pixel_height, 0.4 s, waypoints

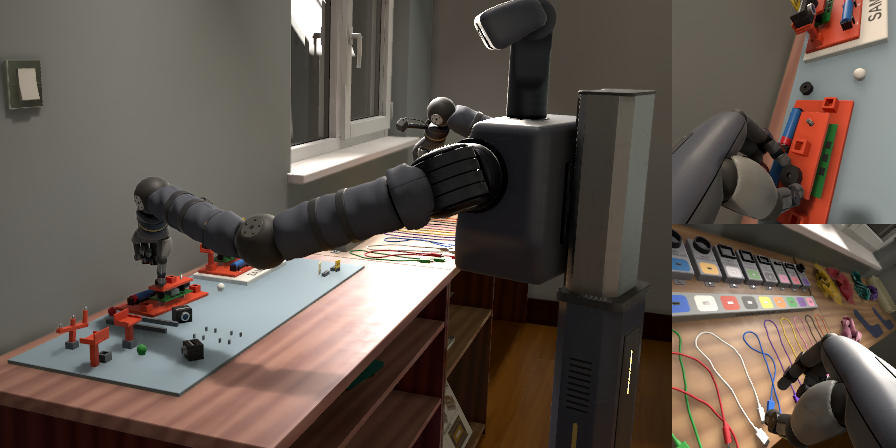R 243 340 2162, 8 100 4, -27 -1 96, 13, tips 15 27 124, 15 66 126, 7 44 74, -10 40 66, -22 39 60. L -364 474 1652, 0 100 0, 27 0 -96, 11, tips 16 -29 125, 15 -65 125, 7 -44 66, -9 -40 59, -21 -40 53. Base. Camera 551, 0 21 98, 100 -2 0

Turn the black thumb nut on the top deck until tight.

R423180211500500500499t500500500i500500500m500500500r500500500l500500500 L160272087500436500507t500505500i500495500m499500505r500500504l500500503 B500500500
